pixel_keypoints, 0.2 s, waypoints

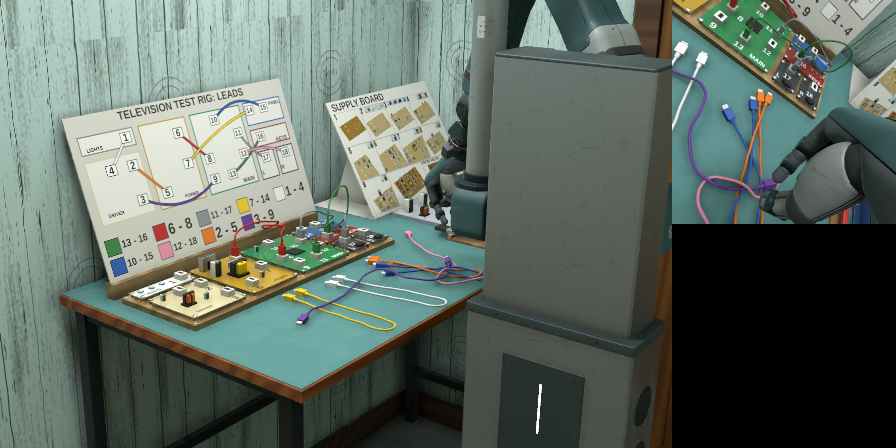R 223 -11 1874, 19 97 15, -59 -1 81, 4, tips 15 33 125, 15 61 126, 7 43 74. Base. Camera 698, 0 -95 -31

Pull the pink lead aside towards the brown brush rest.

R590448504609530516602530512t500500500i500500500m500500499 B501500500
